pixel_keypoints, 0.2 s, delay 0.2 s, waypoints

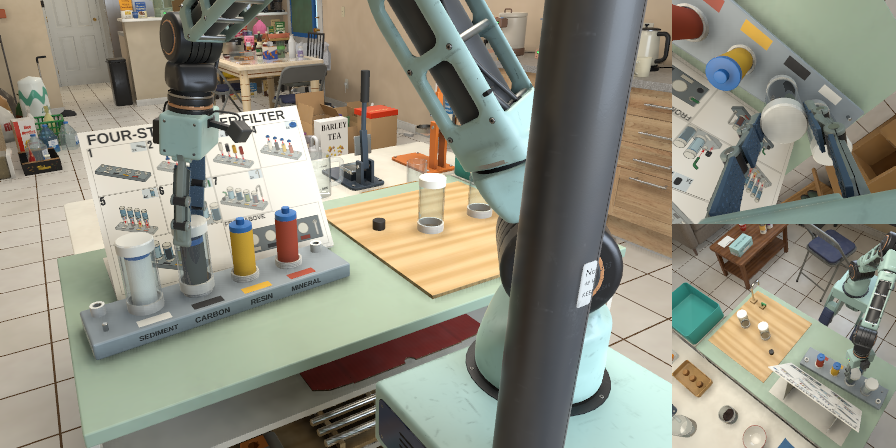R -230 0 856, -12 91 40, -8 40 -91, 54. Base. Camera 483, -2 -92 -39

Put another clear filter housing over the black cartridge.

R347395488373494481334508522 B500500500
